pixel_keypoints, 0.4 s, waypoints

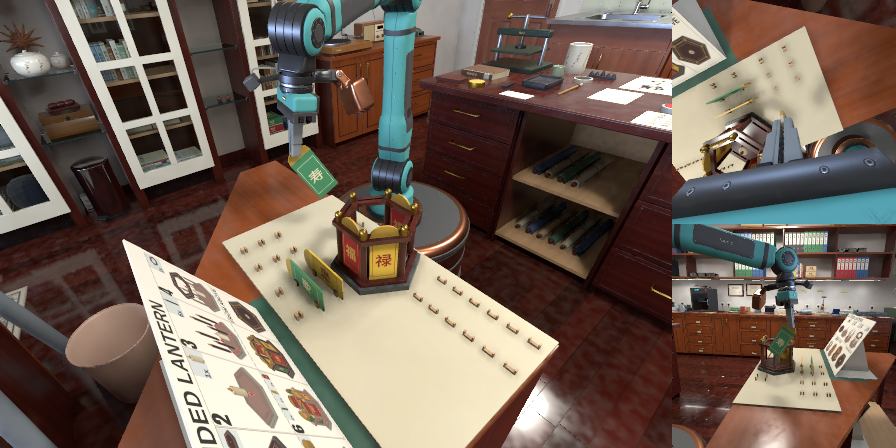R -88 -160 722, -8 84 53, -42 -52 75, 3. Base. Camera 546, -5 -81 -58

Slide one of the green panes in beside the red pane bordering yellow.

R492273468481368430476365420 B500500500
